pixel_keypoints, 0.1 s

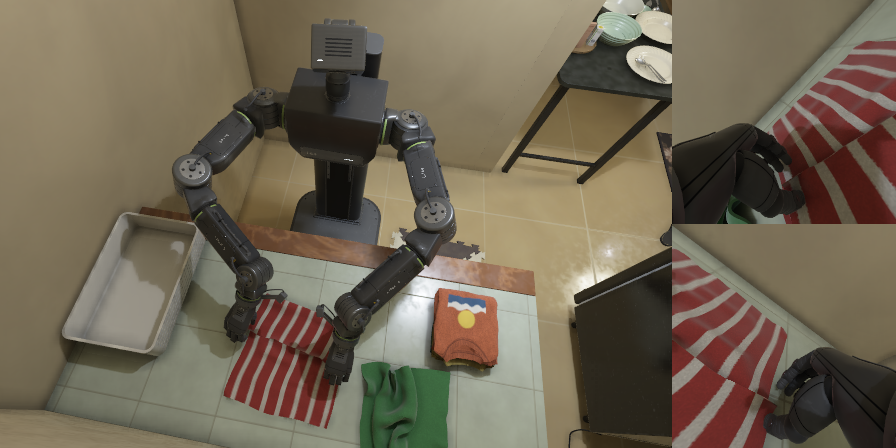R -238 284 997, -4 49 87, -48 76 -45, 30, tips 13 18 104, 18 60 105, 3 61 105, -10 61 102, -23 63 92. L -8 369 958, -4 51 86, 28 -82 50, 30, tips 13 -18 105, 18 -61 105, 4 -60 105, -11 -61 102, -23 -63 92. Base. Camera 1909, 2 -46 -89

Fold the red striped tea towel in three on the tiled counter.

R405638505417646503407666507t500500500i500500500m500500501r500500500l501500500 L498697505499693506493727502t500500499i500500500m500500500r500500500l500500500 B500500500
